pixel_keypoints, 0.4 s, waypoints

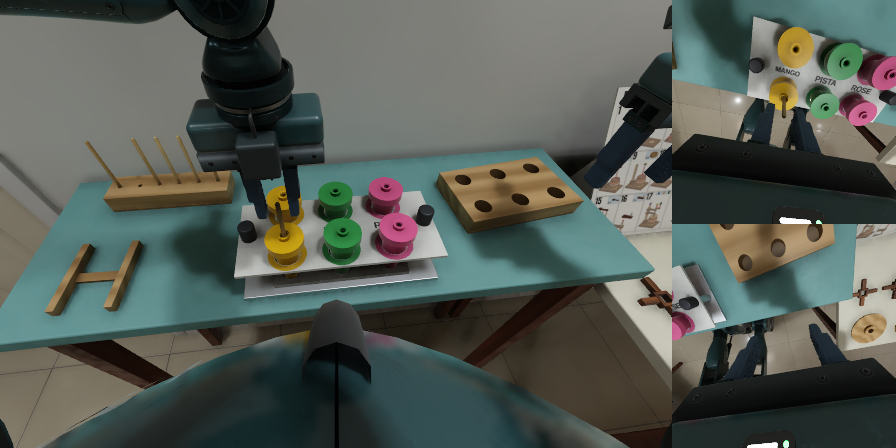R 334 -58 336, 0 65 76, 99 -9 8, 68. L -68 -22 345, 0 64 77, 99 -9 8, 26. Base. Head 0 50. Camera 418, 0 -64 -77

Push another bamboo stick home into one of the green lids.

R881254500 L370202395 B500500500
